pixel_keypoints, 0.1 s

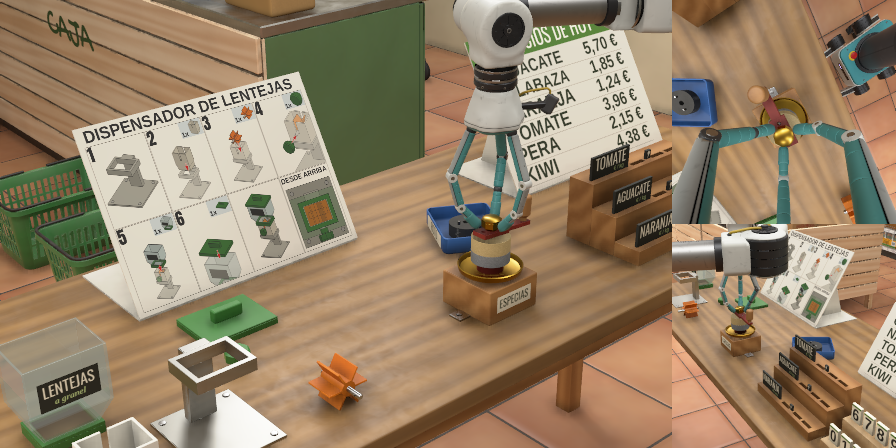R 227 -7 1590, 3 90 43, -34 41 -85, 30, tips 0 -21 198, 18 11 199, -19 10 199. Camera 818, -3 -90 -43

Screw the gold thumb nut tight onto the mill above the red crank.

R655377500647480502660503498t500500500i500500500m499501500
